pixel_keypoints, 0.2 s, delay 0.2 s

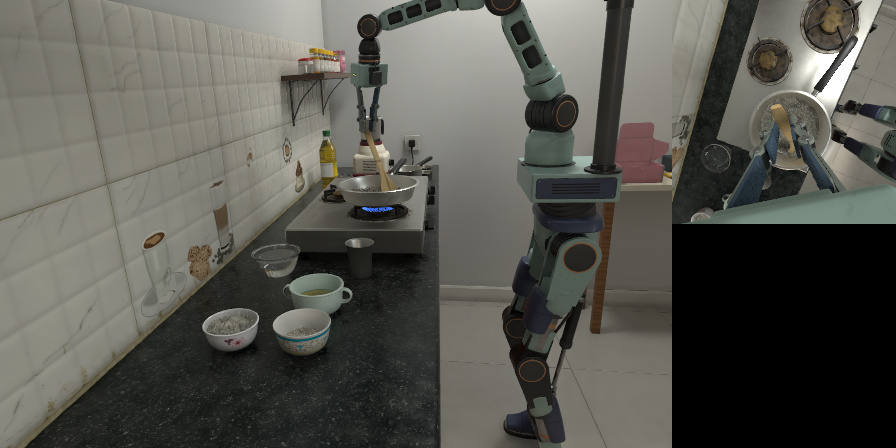R 97 -304 1439, 0 90 44, 91 -18 37, 20. Base. Camera 501, -6 -95 -29

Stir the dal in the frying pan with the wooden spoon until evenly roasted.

R534286516532342531538340525 B500500500
